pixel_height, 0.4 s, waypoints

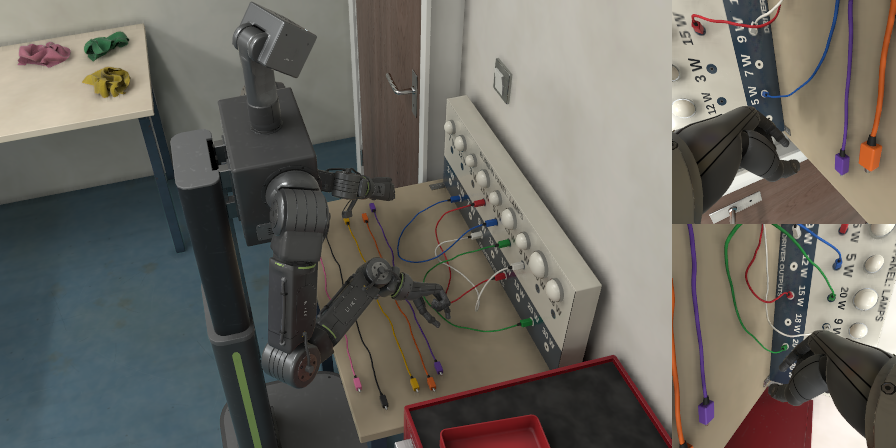R 166 1338 1144, 49 67 -56, 77 -3 63, 11, tips 12 22 104, 12 56 105, 6 36 63, -8 33 55, -18 32 50. L 51 1360 1633, 3 65 76, -99 -9 11, 12, tips 13 -22 105, 13 -57 106, 5 -36 62, -8 -34 55, -18 -33 50. Base. Camera 1440, -4 67 74, 100 6 0

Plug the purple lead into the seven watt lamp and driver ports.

R436351048514537500499t500500500i500500500m500500500r500500499l500500500 L373201049495460489500t500500500i500500500m500500500r500500500l500500500
